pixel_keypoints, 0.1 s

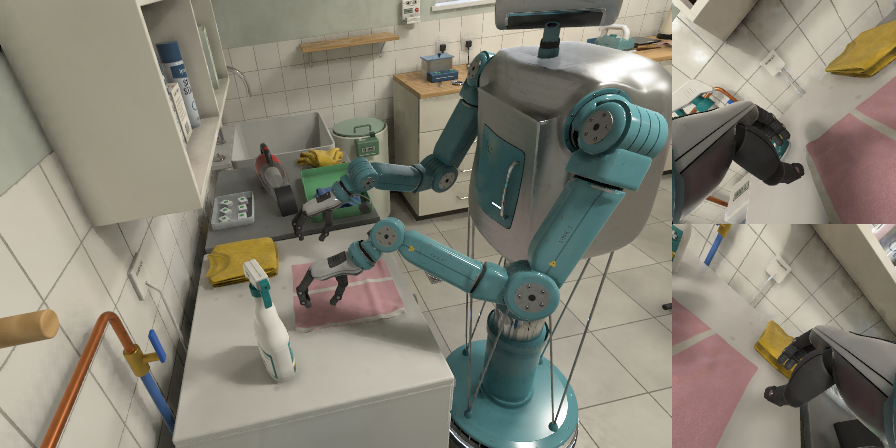R -68 33 1124, -19 85 50, -97 -9 -22, 41, tips 15 19 125, 21 75 125, 4 75 125. L -35 169 905, -19 85 49, 97 9 22, 42, tips 15 -17 124, 21 -75 125, 4 -74 125. Base. Camera 1555, -10 -84 -53

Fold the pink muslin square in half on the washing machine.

R474471492484527493459528495t500500500i500500500m500500500 L482552508491615508467617514t500499501i500500500m500500501
